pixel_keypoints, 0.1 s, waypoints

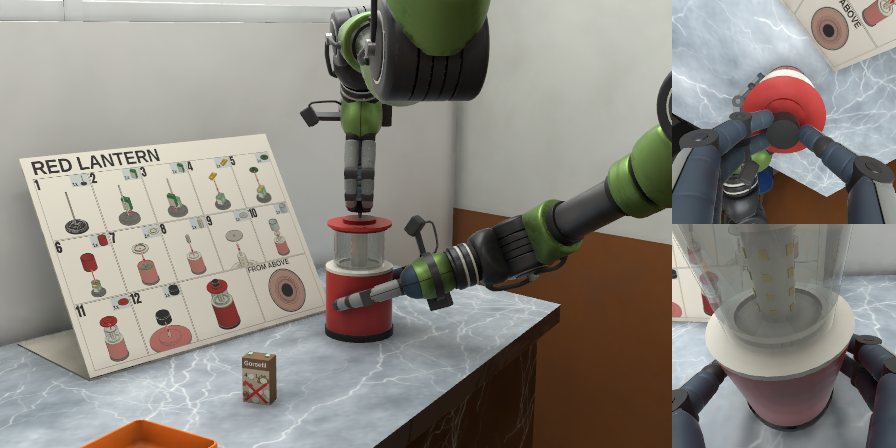R 41 102 1348, -77 27 58, 56 -16 81, 88, tips 0 -52 145, 12 53 147, -12 52 147. L 33 -37 1325, -2 98 17, 5 -17 98, 22, tips 0 21 145, 12 -18 146, -12 -19 146. Base. Camera 1095, 0 -98 -21

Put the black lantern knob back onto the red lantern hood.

R596576500509616504544594496t500535496i500471498m500471499 L525339501523463496522467506t500485495i500514495m500513495 B500499500
